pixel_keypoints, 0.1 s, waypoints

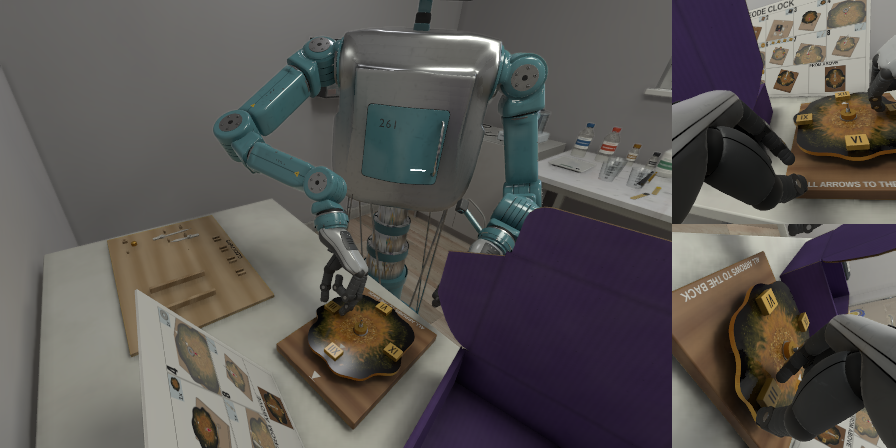R -2 148 599, -34 92 17, 72 37 -58, 18, tips 15 24 124, 15 70 125, 6 44 70. L 192 138 595, -59 71 38, 28 -26 92, 5, tips 15 -32 124, 16 -61 125, 6 -44 75. Base. Camera 1288, 5 -86 -50

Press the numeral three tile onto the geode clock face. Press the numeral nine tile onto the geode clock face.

R520529500490606503506623497t500500500i500500500m500500504 L649543501600601505600613497t500500500i500500500m500500500 B500500501
